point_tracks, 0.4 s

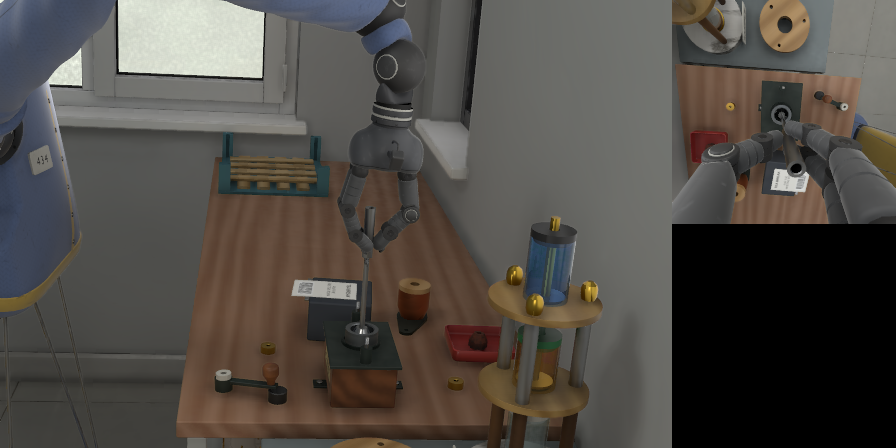R 56 20 1498, -14 95 29, -99 -11 -12, 0, tips 0 -12 176, 15 10 178, -15 10 178. Base. Camera 737, 6 -95 -31
0: (383.6, 160.5, 1.464)
1: (378.1, 237.1, 1.499)
2: (365.2, 235.7, 1.497)
3: (0.000, -0.012, 0.176)
4: (0.015, 0.010, 0.178)
5: (-0.015, 0.010, 0.178)
base: (0.000, 0.000, 0.000)

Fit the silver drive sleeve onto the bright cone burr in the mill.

0: (383.5, 164.4, 1.465)
1: (378.1, 240.8, 1.501)
2: (365.2, 239.5, 1.499)
3: (0.000, -0.004, 0.173)
4: (0.015, 0.003, 0.175)
5: (-0.015, 0.004, 0.176)
